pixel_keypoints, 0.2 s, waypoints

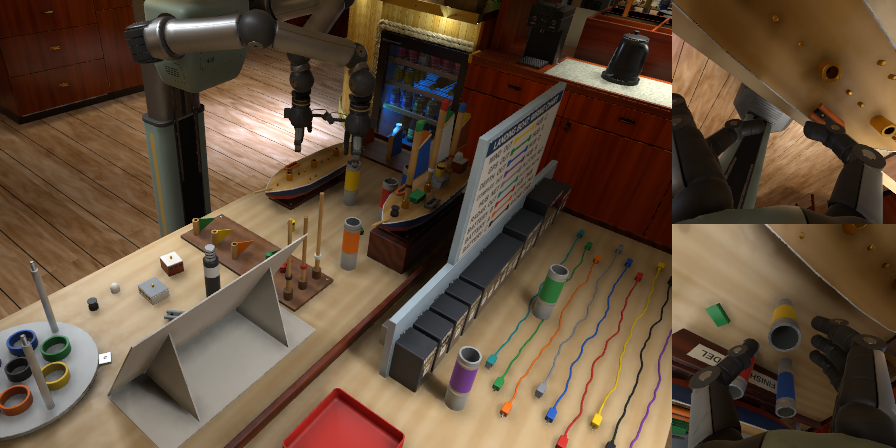R 56 -209 1588, -8 82 57, -3 -57 82, 62, tips 0 -40 145, 23 39 146, 0 40 146, -23 39 147. L -122 -262 1724, -7 80 60, -7 60 -80, 40, tips 0 30 129, 23 -103 129, 0 -28 131, -23 -102 129. Base. Camera 1726, 7 -82 -57

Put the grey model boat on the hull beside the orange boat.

R521341497518405495516385500t500500500i500499500m500500500r500500500 L464334500462390498464375502t500501500i500500500m500500500r500500500 B500500500
